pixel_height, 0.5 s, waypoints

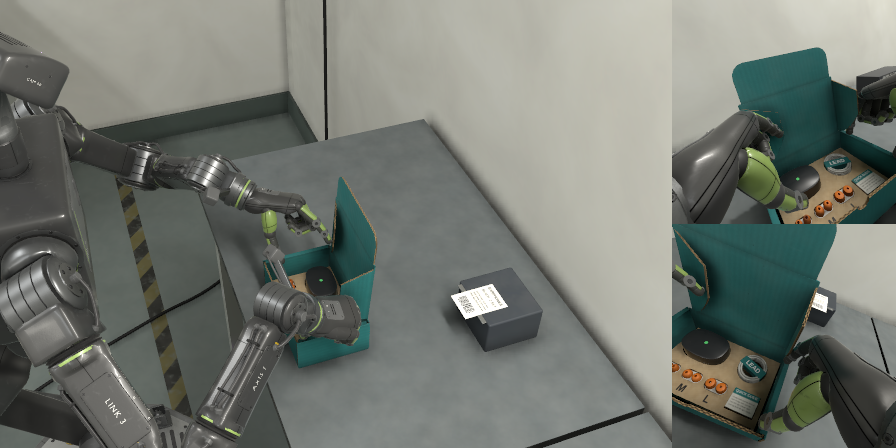R -16 1080 925, -11 94 33, 94 0 33, 52, tips 17 0 125, 16 92 126, 6 44 72, -10 40 65, -21 40 58. L -66 1041 1088, 43 79 -45, -90 42 -13, 57, tips 15 2 124, 15 -97 126, 6 -43 74, -10 -40 66, -21 -39 59. Base. Camera 1165, 0 67 74, 100 0 0

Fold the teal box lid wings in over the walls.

R328331075499500502503t498499500i499502500m500500500r500500500l500500500 L303247123500500500501t500500500i499497499m500500500r500500500l500500500 B500500500
